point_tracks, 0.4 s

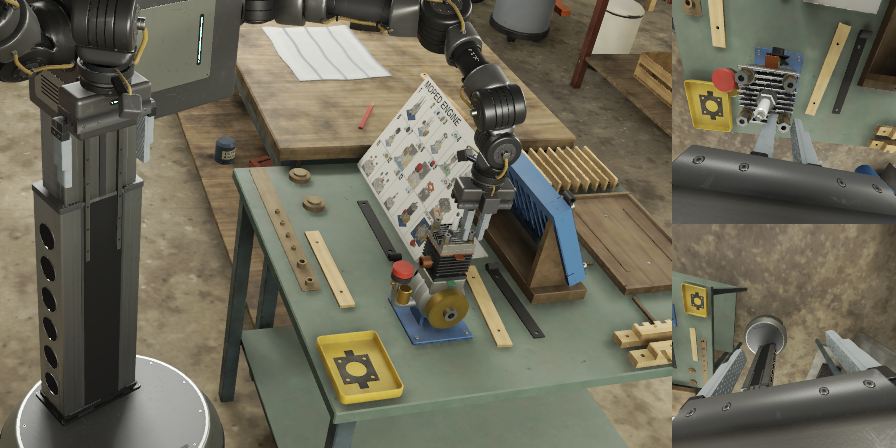R -310 -80 1258, -15 81 57, -71 32 -63, 110. L 271 18 1874, -15 81 57, 96 -1 26, 21. Base. Camera 2086, 15 -81 -57
0: (104.6, 82.9, 1.190)
1: (144.4, 150.1, 1.299)
2: (60.6, 176.8, 1.217)
10: (485.3, 181.7, 1.806)
11: (480.4, 231.9, 1.879)
12: (461.4, 232.1, 1.868)
base: (0.000, 0.000, 0.000)

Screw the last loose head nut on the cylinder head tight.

0: (104.5, 82.8, 1.190)
1: (144.3, 150.0, 1.299)
2: (60.5, 176.7, 1.217)
10: (485.3, 181.4, 1.805)
11: (473.3, 226.7, 1.890)
12: (468.6, 237.0, 1.857)
